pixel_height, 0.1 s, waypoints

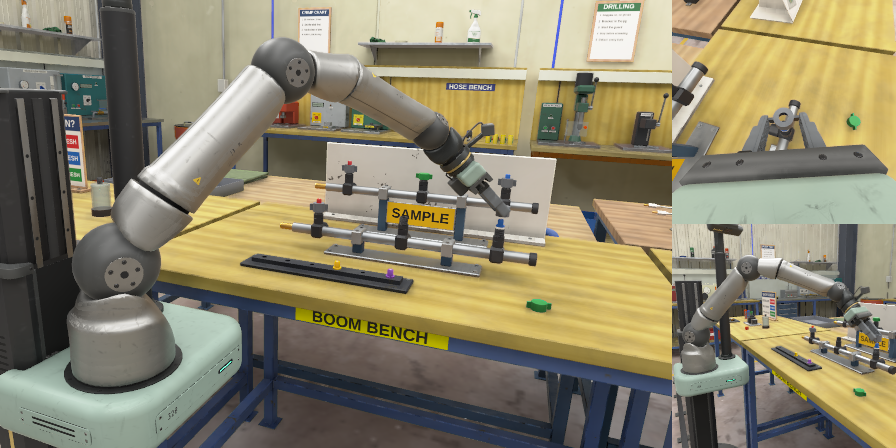R 355 218 1025, 72 69 0, 0 -1 -100, 43. Base. Camera 372, 1 25 97, 100 -4 0

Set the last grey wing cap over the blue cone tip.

R496214136500500500490 B500500500
